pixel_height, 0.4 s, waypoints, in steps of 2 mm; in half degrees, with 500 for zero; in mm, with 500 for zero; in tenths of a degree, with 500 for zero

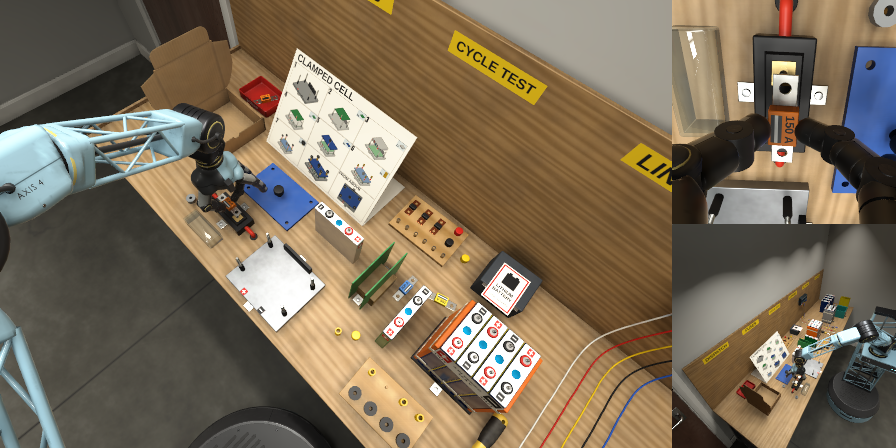R -251 845 491, 0 100 -1, 71 1 70, 18, tips 0 -23 176, 30 95 176, 0 19 177, -30 94 176. Base. Camera 1712, 4 89 45, 100 -4 0

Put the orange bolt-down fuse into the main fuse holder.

R225199433500500500486t500511496i500501499m500485494r500500500 B499500500
